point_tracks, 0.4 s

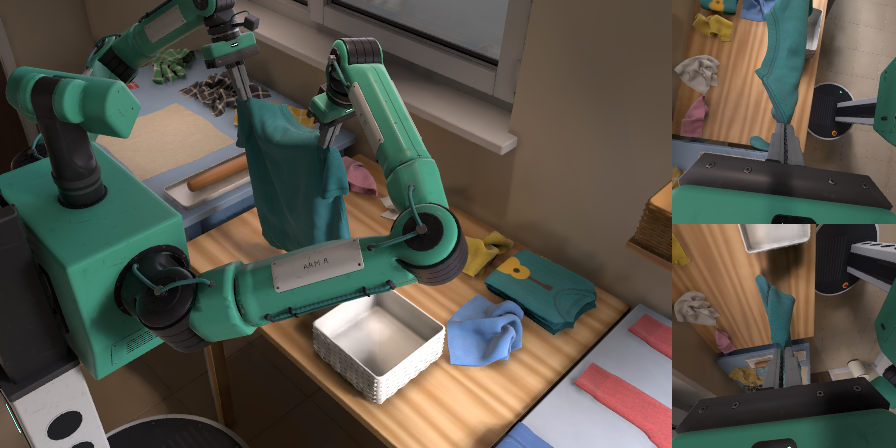R -20 -165 1281, -26 56 79, -73 42 -54, 4. L -201 -284 1429, 26 90 36, -74 42 -53, 2. Base. Camera 1114, 0 -78 -62
0: (341.5, 95.1, 1.187)
1: (329.5, 136.5, 1.288)
2: (320.4, 140.8, 1.275)
10: (225.8, 38.4, 1.386)
11: (239.0, 94.9, 1.424)
12: (247.2, 91.6, 1.435)
base: (0.000, 0.000, 0.000)

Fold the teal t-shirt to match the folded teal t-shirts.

0: (311.1, 108.9, 1.145)
1: (301.6, 150.4, 1.246)
2: (291.1, 155.3, 1.232)
10: (195.2, 48.1, 1.347)
11: (209.9, 105.8, 1.385)
12: (217.8, 102.8, 1.396)
